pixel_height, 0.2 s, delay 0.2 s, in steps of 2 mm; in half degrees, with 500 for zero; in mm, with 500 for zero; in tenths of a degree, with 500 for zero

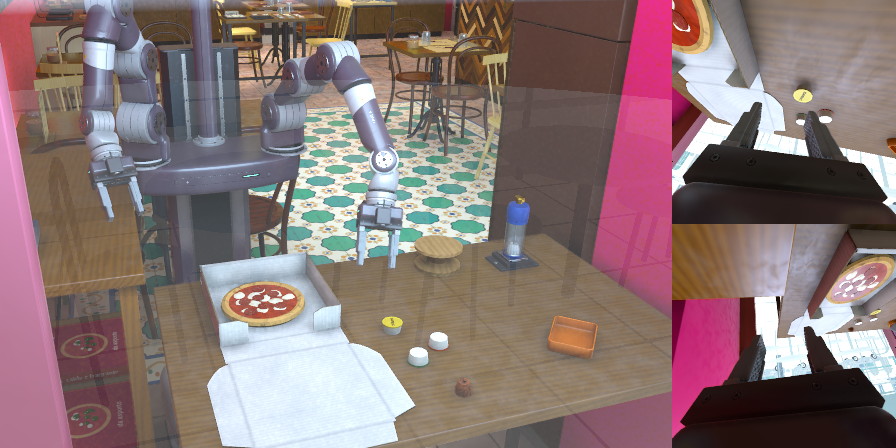R -462 585 1408, 36 74 -56, 85 -1 53, 55. L 96 676 1357, -8 86 -51, 99 14 9, 60. Base. Camera 1610, 0 40 92, 100 -1 0

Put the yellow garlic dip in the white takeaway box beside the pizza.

R124211513 L393282450495517484500
